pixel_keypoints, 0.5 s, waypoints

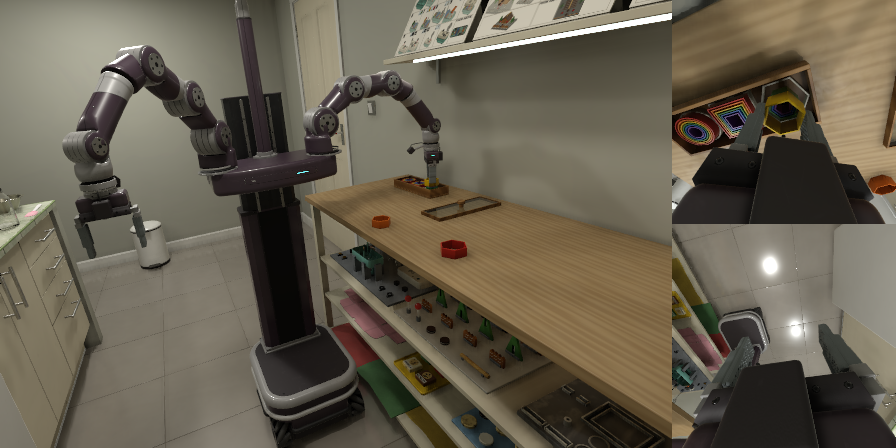R -494 51 864, 10 94 34, -91 22 -34, 94. L 411 -195 1644, 10 94 33, -9 34 -94, 52. Base. Camera 478, -10 -94 -33

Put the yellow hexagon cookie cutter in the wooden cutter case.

R267456499 L593401506595444510594439502
